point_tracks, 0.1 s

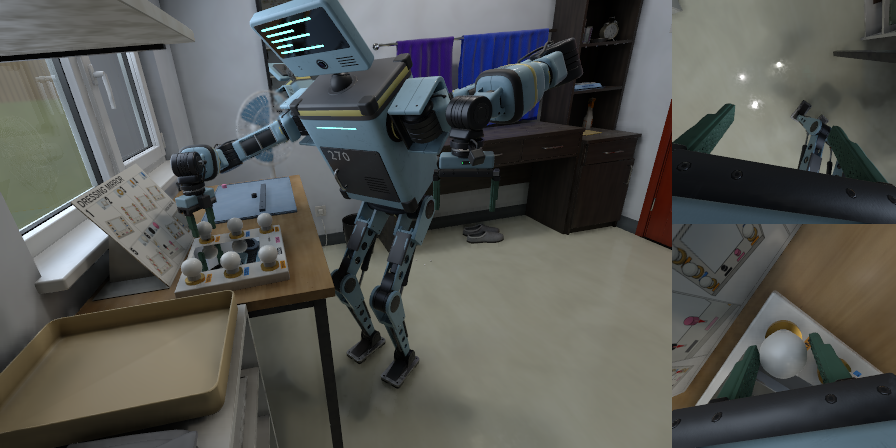R -416 17 1099, 9 92 39, 46 -38 80, 58. L 301 -45 818, 10 92 39, -94 -4 34, 110. Base. Camera 474, -9 -92 -39
0: (193.7, 192.0, 1.052)
1: (193.3, 233.3, 1.067)
2: (212.3, 223.5, 1.130)
10: (465.5, 153.1, 0.772)
11: (434.4, 203.2, 0.840)
12: (493.4, 204.5, 0.797)
base: (0.000, 0.000, 0.000)

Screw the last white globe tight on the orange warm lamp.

0: (193.8, 192.0, 1.051)
1: (198.3, 233.5, 1.062)
2: (207.7, 223.4, 1.134)
10: (465.5, 153.1, 0.772)
11: (434.5, 203.3, 0.840)
12: (493.4, 204.5, 0.797)
